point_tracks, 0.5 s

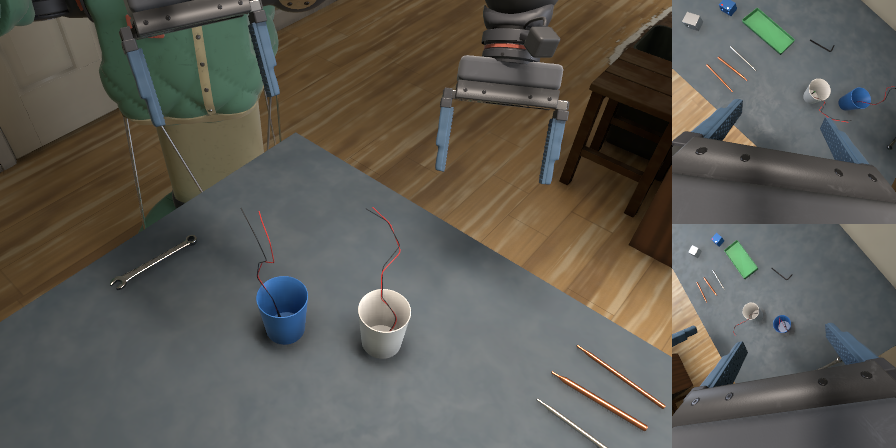R -123 -128 607, 23 93 28, -90 31 -29, 110. L 184 -67 698, -12 98 16, -98 -14 13, 110. Camera 679, 0 -69 -73
0: (178.3, -25.1, 0.574)
1: (273.5, 82.7, 0.626)
2: (150.8, 114.4, 0.588)
10: (508.9, 61.6, 0.678)
11: (436.6, 159.4, 0.706)
12: (549.0, 173.3, 0.689)

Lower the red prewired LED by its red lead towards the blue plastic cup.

done
